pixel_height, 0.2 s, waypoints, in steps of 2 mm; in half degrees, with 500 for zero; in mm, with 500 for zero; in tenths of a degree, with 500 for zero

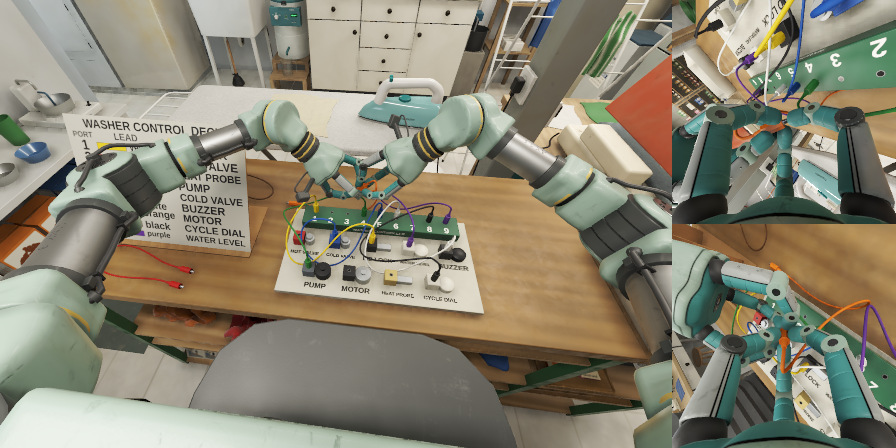R 67 425 454, -63 76 16, 76 65 -10, 11, tips 0 -13 147, 12 7 147, -12 7 147. L 52 451 457, 70 70 -9, -70 71 9, 11, tips 0 13 132, 12 -5 133, -13 -7 133. Base. Camera 1406, 0 78 63, 100 0 0

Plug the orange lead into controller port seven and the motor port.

R365184490500500500489t500507497i492495495m509495495 L357192477500500500489t500499500i493501496m508502495 B500500500
